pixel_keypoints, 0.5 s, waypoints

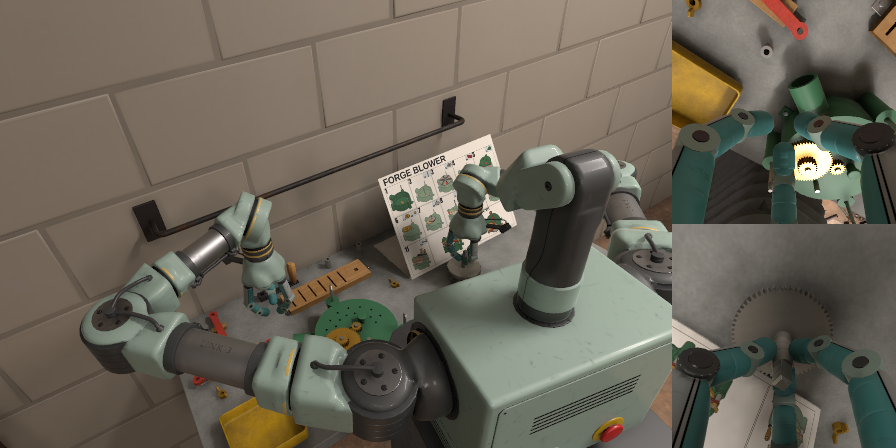R 352 91 1185, 9 80 59, -76 44 -48, 11, tips 0 -15 146, 11 6 146, -11 7 146. L -136 176 932, 9 80 59, -11 -58 80, 19, tips 0 17 146, 15 -9 147, -15 -9 146. Base. Camera 876, -10 -80 -59

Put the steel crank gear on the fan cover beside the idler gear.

R632480482630532481625537486t500509496i489494494m510493494 L425558499436609502436632497t500500500i499500499m500500500 B500500500
